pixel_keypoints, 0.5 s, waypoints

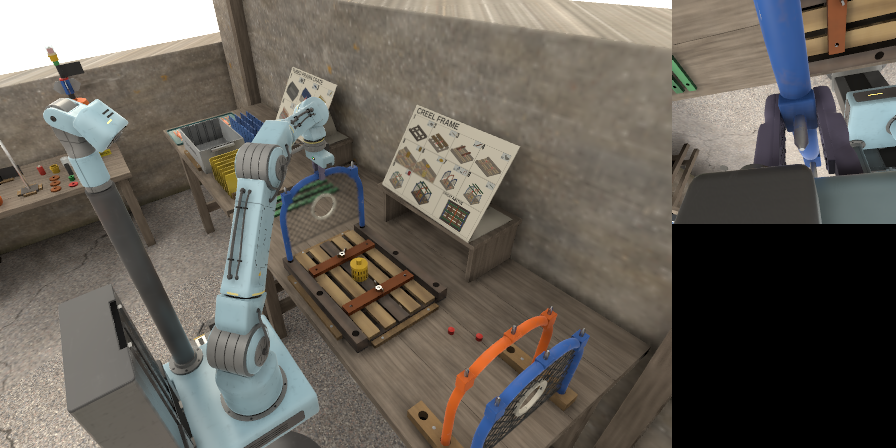R -58 -161 1271, 7 80 60, 55 47 -69, 21. Base. Camera 950, -8 -80 -60

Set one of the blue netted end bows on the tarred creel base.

R478374503479424498483427510 B500500500
